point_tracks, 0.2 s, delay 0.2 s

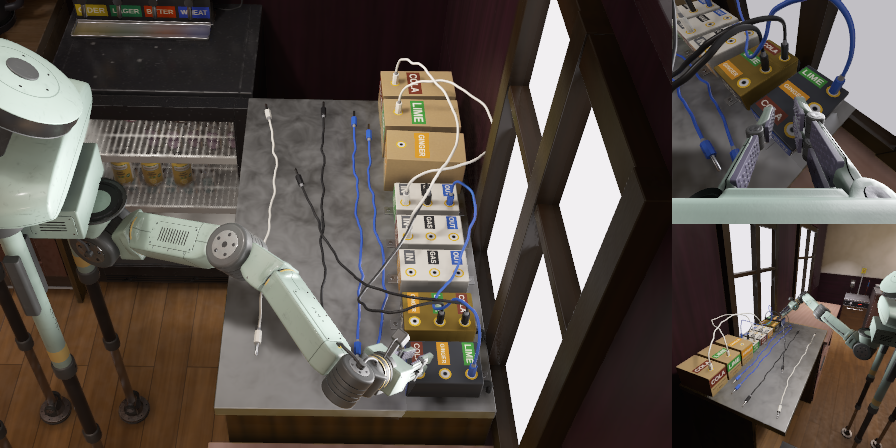R 154 262 1575, 54 -1 84, 72 52 -46, 24. Base. Camera 1433, 3 -67 -74
0: (383.6, 368.0, 1.475)
1: (405.6, 351.2, 1.585)
2: (422.9, 364.7, 1.565)
base: (0.000, 0.000, 0.000)

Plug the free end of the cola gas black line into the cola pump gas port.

0: (362.7, 340.5, 1.441)
1: (383.9, 333.6, 1.555)
2: (399.7, 348.9, 1.534)
